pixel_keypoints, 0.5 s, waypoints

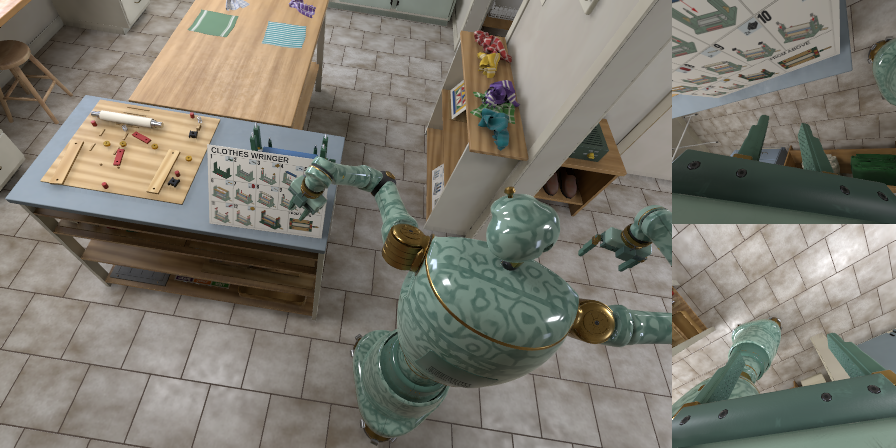R 810 108 1144, -8 54 84, 92 37 -14, 110. L -125 -40 1209, -41 50 77, 70 71 -9, 40. Base. Camera 1219, 9 -54 -84

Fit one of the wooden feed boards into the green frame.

R791522499741539499784564499 L473449501466490501453470501 B488528495
